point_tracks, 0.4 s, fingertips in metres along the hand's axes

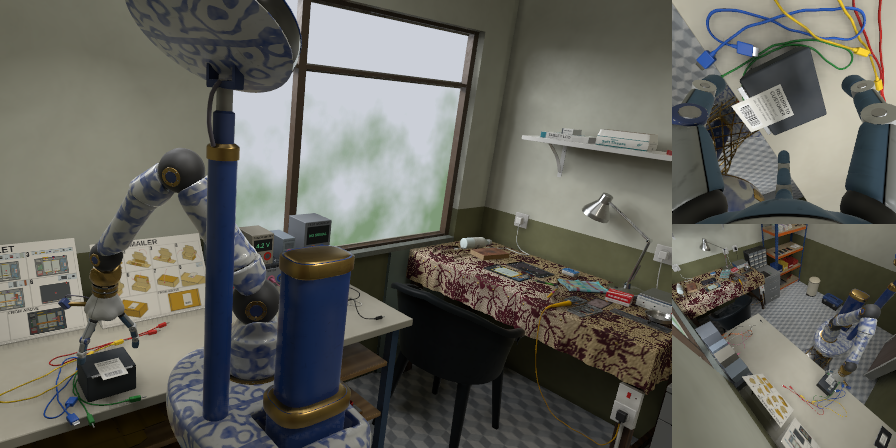R -601 308 1292, -19 92 34, 25 -29 92, 138, tips 0 -77 147, 66 38 147, -66 38 147. Base. Camera 818, 9 -96 -26
0: (103.7, 301.9, 1.251)
1: (80.3, 358.7, 1.219)
2: (121.9, 327.4, 1.364)
3 thumb: (0.000, -0.077, 0.147)
4 index: (0.066, 0.038, 0.147)
5 middle: (-0.066, 0.038, 0.147)
base: (0.000, 0.000, 0.000)

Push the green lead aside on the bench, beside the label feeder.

0: (102.4, 298.6, 1.276)
1: (84.1, 354.0, 1.247)
2: (113.4, 324.1, 1.384)
3 thumb: (0.000, -0.072, 0.147)
4 index: (0.060, 0.035, 0.147)
5 middle: (-0.060, 0.035, 0.147)
base: (0.000, 0.000, 0.001)
